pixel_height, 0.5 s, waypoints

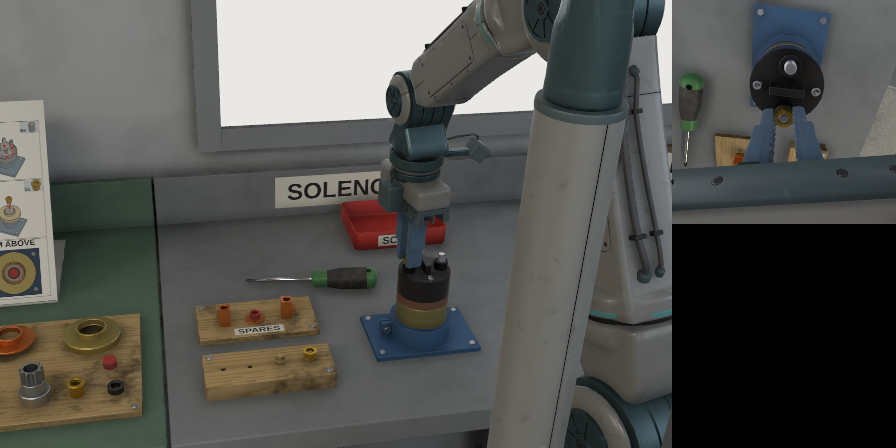R 114 592 1038, 0 100 1, 40 1 -92, 16. Base. Camera 730, 1 47 88, 100 -3 0

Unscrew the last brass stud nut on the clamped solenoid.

R408253138500369499484 B500500500
